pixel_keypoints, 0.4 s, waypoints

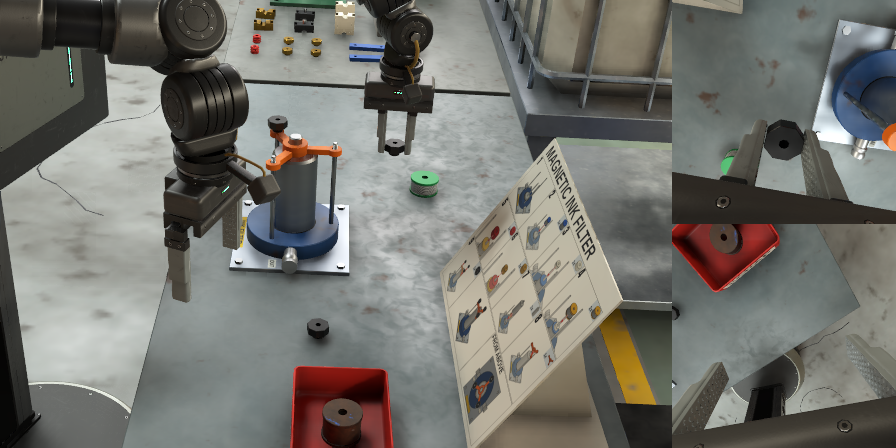R -151 46 1168, -5 85 53, -38 47 -79, 110. L 98 -132 1665, -4 85 53, -100 -8 4, 33. Base. Camera 947, 5 -85 -53

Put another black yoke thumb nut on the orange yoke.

R370424500397517500344601500 L516230471508336468516331477 B500500500
